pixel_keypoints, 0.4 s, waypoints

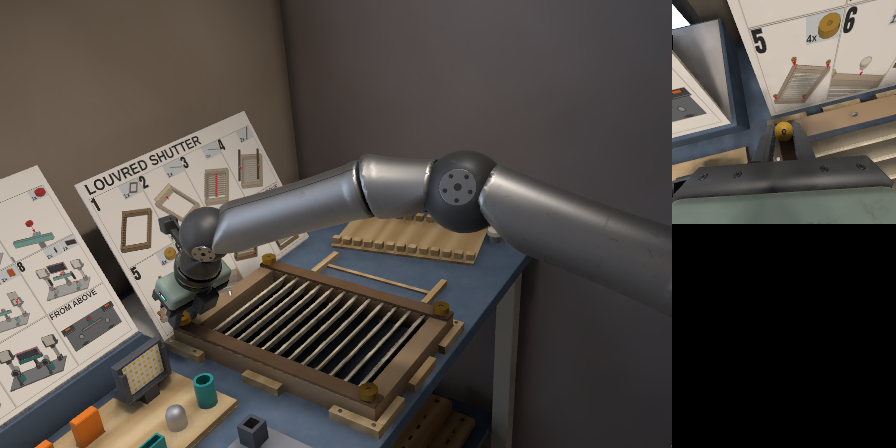R -252 151 1073, -32 61 72, 68 -38 63, 24. Base. Camera 1459, -8 -89 -45

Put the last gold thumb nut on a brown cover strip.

R354579495331647498362625502 B500500500
